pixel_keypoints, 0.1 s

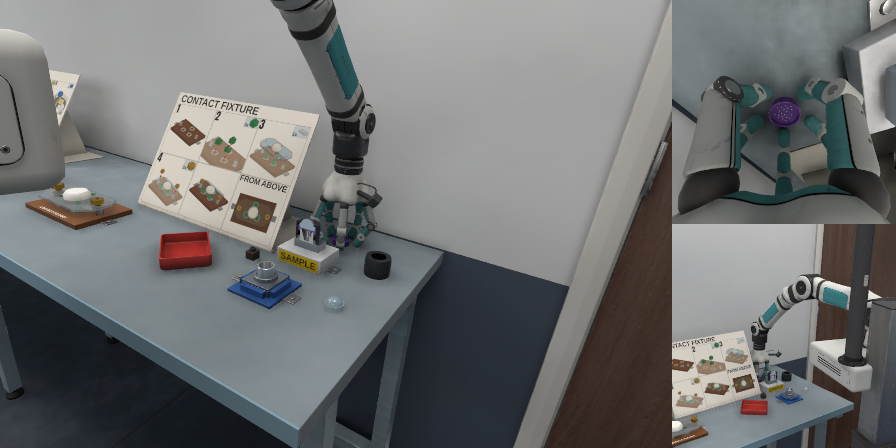R 12 29 877, -9 92 38, -92 -21 31, 57, tips 0 -37 147, 35 -11 147, 21 29 146, -21 29 146, -35 -11 147. Base. Camera 370, 8 -92 -38

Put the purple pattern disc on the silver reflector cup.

R510441500519525502490515499t500503500i496501500m498497500r502497500l503501500 B500500500
